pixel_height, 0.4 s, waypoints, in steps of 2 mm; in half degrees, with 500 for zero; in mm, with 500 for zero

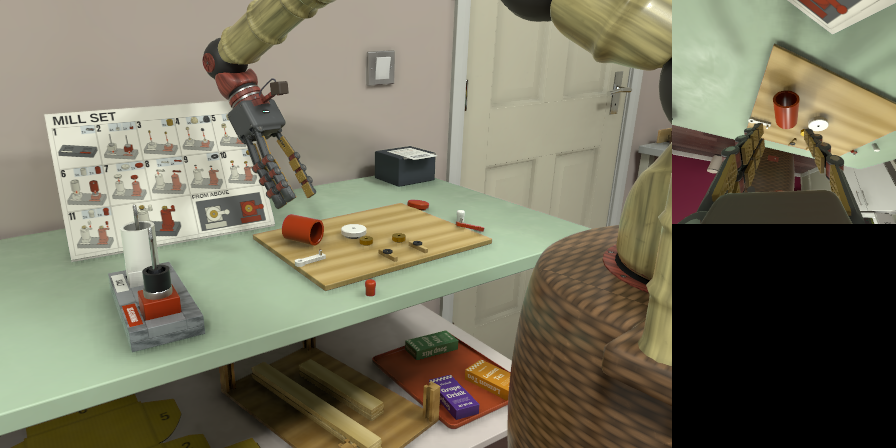R -80 284 996, 46 81 -37, 54 7 84, 65. Camera 1253, -1 33 94, 100 2 0

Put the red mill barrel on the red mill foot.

R297223452504501491500
